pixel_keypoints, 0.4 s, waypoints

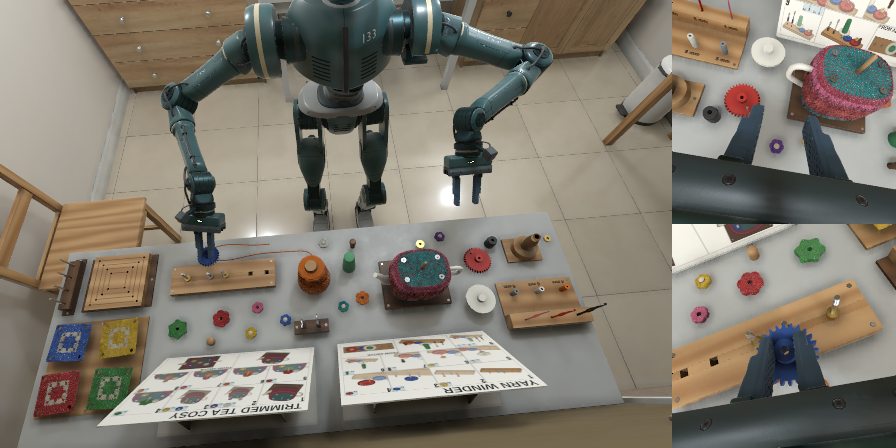R -383 85 1023, -5 95 31, -100 -8 6, 20. L 351 -65 939, 8 94 32, -100 9 -2, 40. Base. Camera 1052, -2 -44 -90

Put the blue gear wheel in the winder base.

R366494494372553495365552493 L630396500 B500500500
